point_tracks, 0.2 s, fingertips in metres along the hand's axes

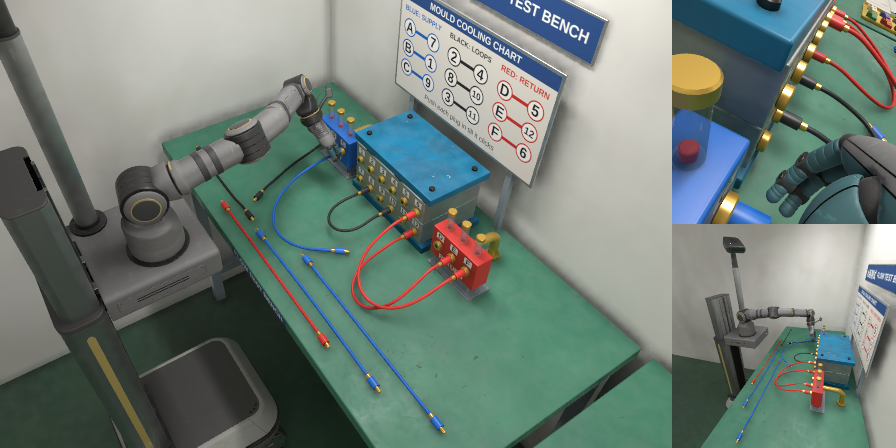R -9 -210 1709, 21 42 88, 42 78 -47, 27, tips 12 20 104, 20 59 106, 5 59 105. Base. Camera 1190, 0 -69 -72
0: (322.3, 127.1, 1.603)
1: (328.6, 144.8, 1.720)
2: (335.3, 156.4, 1.698)
3 thumb: (0.012, 0.020, 0.104)
4 index: (0.020, 0.059, 0.106)
5 middle: (0.005, 0.059, 0.105)
base: (0.000, 0.000, 0.000)

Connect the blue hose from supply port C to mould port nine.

0: (319.6, 120.0, 1.572)
1: (326.1, 138.4, 1.689)
2: (333.0, 150.3, 1.667)
3 thumb: (0.012, 0.019, 0.104)
4 index: (0.019, 0.059, 0.106)
